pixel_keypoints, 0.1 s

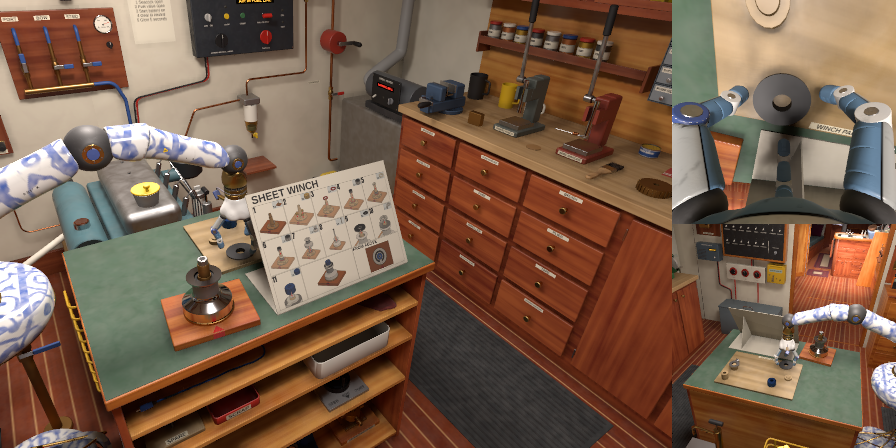R -270 49 1303, -3 85 53, 95 -14 28, 89, tips 0 -52 146, 46 26 147, -45 26 146. Base. Camera 793, 3 -85 -53

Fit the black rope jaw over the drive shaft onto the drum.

R400470501383530500424520501t500499500i500500500m500500500 B500500500
